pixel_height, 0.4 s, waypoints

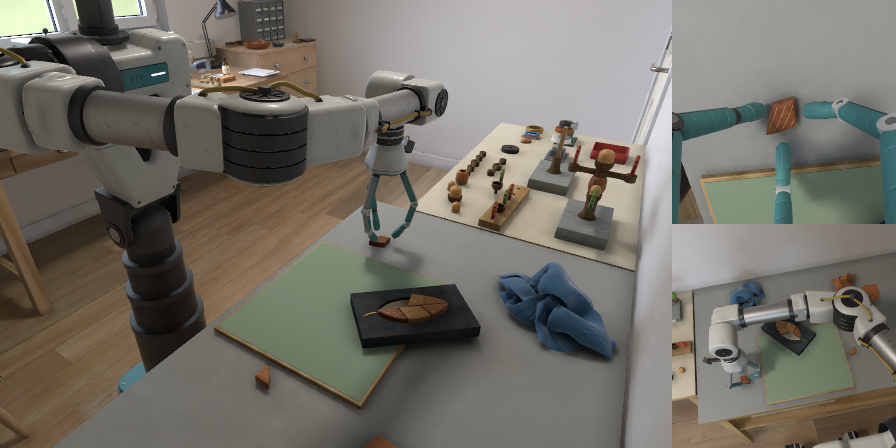R 100 482 805, 0 100 0, 35 0 -94, 39, tips 0 -26 200, 22 13 200, -23 13 199. Camera 515, 0 50 87, 100 0 0

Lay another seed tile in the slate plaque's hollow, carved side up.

R380237016500500500501t500500500i501501500m500500500
